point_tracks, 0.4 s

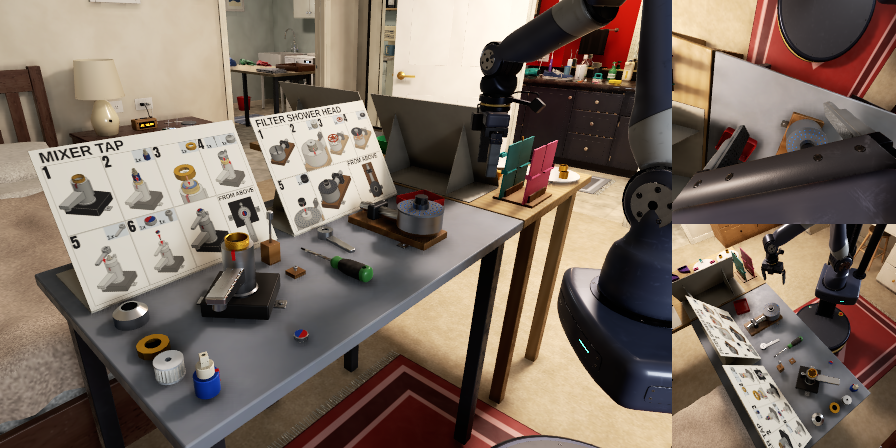R 341 -136 1032, -1 92 40, -14 39 -91, 110. Base. Camera 1271, 1 -92 -40
0: (493.4, 109.1, 0.984)
1: (481.1, 155.5, 1.091)
2: (490.4, 171.3, 0.972)
base: (0.000, 0.000, 0.000)

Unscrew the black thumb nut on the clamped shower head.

0: (493.2, 109.2, 0.983)
1: (480.9, 155.5, 1.090)
2: (490.2, 171.3, 0.972)
base: (0.080, 0.043, 0.022)
